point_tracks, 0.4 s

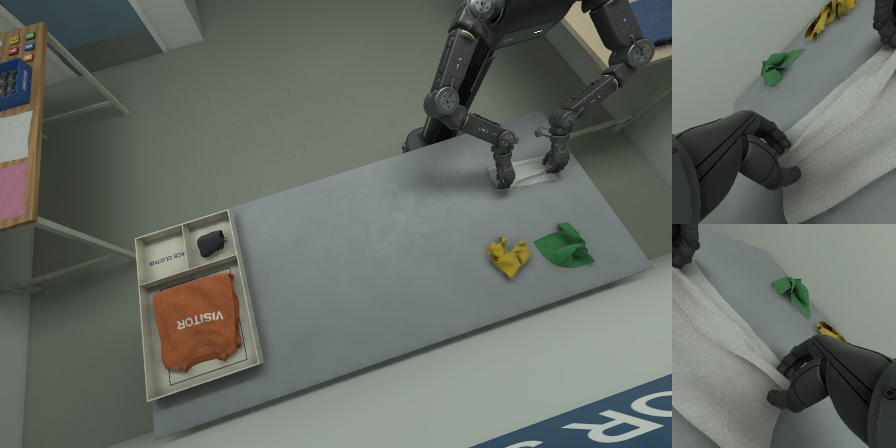R 694 -178 1268, 9 41 91, 38 83 -41, 25, tips 13 21 105, 17 58 105, 3 58 105, -11 59 103, -23 60 92. L 891 -241 1276, 8 41 91, -22 -88 42, 27, tips 13 -20 104, 17 -59 105, 3 -59 105, -10 -59 102, -23 -61 92. Base. Camera 1187, -7 -35 -93
0: (513.1, 163.7, 1.160)
1: (497.2, 176.4, 1.278)
2: (503.6, 184.7, 1.259)
3: (0.013, 0.021, 0.105)
4: (0.017, 0.058, 0.105)
5: (0.003, 0.058, 0.105)
6: (-0.011, 0.059, 0.103)
7: (-0.023, 0.060, 0.092)
10: (563.2, 147.8, 1.167)
11: (543.2, 161.6, 1.285)
12: (548.8, 170.4, 1.266)
13: (0.013, -0.020, 0.104)
14: (0.017, -0.059, 0.105)
15: (0.003, -0.059, 0.105)
16: (-0.010, -0.059, 0.102)
17: (-0.023, -0.061, 0.092)
base: (0.000, 0.000, 0.000)

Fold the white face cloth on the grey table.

0: (513.8, 164.9, 1.157)
1: (498.8, 178.8, 1.272)
2: (503.1, 184.4, 1.260)
3: (0.013, 0.028, 0.105)
4: (0.017, 0.048, 0.106)
5: (0.003, 0.050, 0.105)
6: (-0.011, 0.049, 0.102)
7: (-0.023, 0.051, 0.092)
10: (564.1, 149.1, 1.165)
11: (544.7, 164.0, 1.281)
12: (548.9, 170.5, 1.267)
13: (0.013, -0.026, 0.104)
14: (0.017, -0.051, 0.105)
15: (0.003, -0.051, 0.105)
16: (-0.010, -0.049, 0.103)
17: (-0.023, -0.053, 0.092)
